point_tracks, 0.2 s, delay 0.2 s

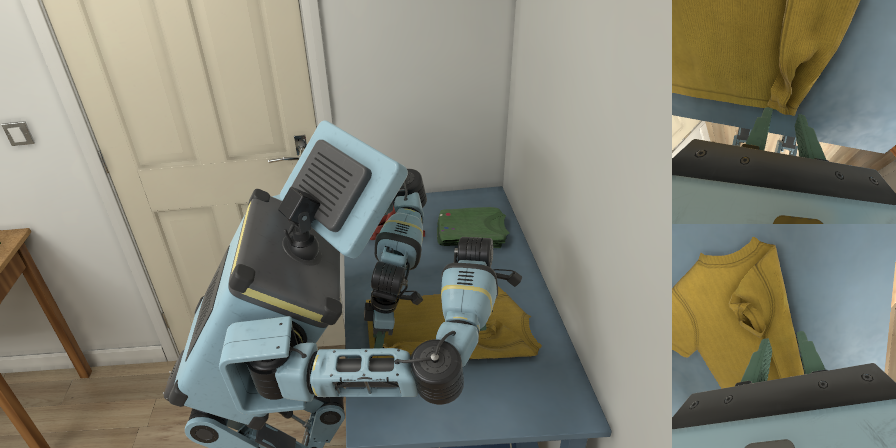R 352 232 1394, 19 81 56, -2 57 -82, 37. L 109 299 1475, -7 82 57, -1 57 -82, 33. Base. Camera 1157, -11 -81 -57
0: (476.5, 281.1, 1.327)
1: (476.8, 310.0, 1.417)
2: (481.1, 326.3, 1.371)
10: (382.7, 304.2, 1.407)
11: (377.7, 346.1, 1.453)
12: (376.6, 330.9, 1.497)
base: (0.000, 0.000, 0.000)

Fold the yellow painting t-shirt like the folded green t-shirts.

0: (476.5, 281.1, 1.327)
1: (476.9, 310.0, 1.417)
2: (481.1, 326.3, 1.371)
10: (382.8, 306.2, 1.411)
11: (377.7, 348.0, 1.457)
12: (376.7, 332.8, 1.501)
